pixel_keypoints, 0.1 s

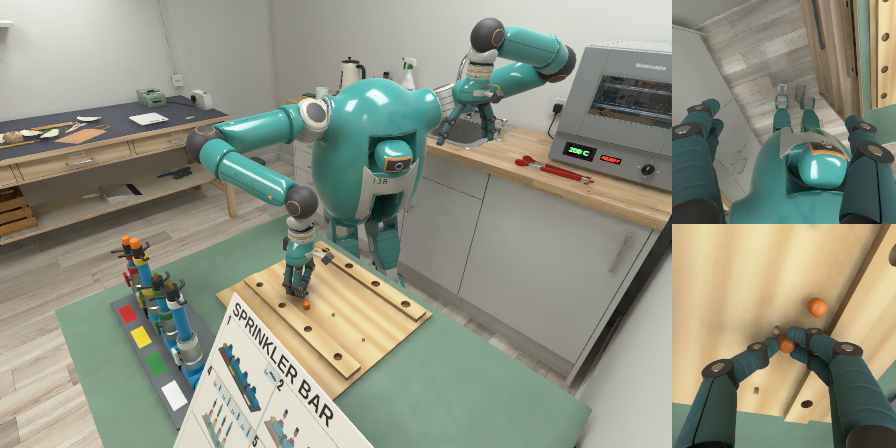R -86 159 884, -5 87 48, -43 42 -80, 7, tips 0 -13 144, 12 11 146, -12 13 146. L 337 -227 937, -2 84 54, -93 18 -31, 126, tips 0 75 145, 12 -74 147, -12 -74 147. Base. Camera 635, 2 -84 -53

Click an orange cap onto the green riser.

R456521486458581484453587490t500503499i500497499m500495498 L638297500 B500500500
